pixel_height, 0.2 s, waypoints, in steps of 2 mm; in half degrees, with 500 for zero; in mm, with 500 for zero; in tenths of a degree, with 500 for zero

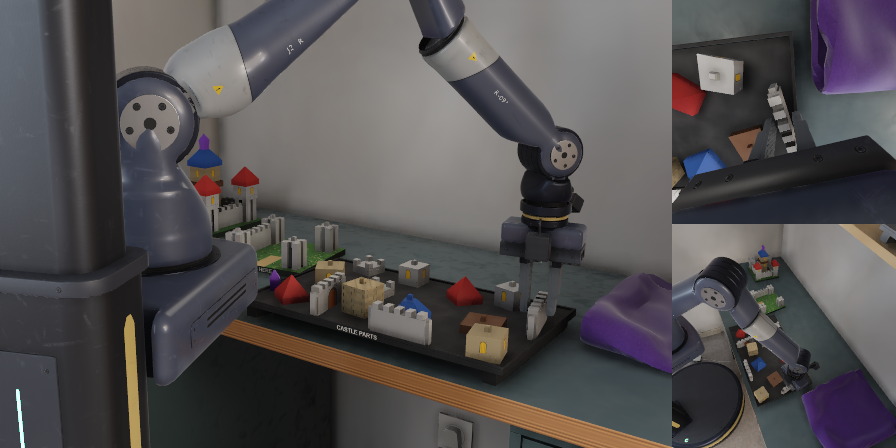R 294 403 1111, 0 100 0, 91 0 -41, 26. Base. Camera 1202, 0 25 97, 100 -1 0

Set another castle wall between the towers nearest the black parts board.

R538305398500500500500 B500500500
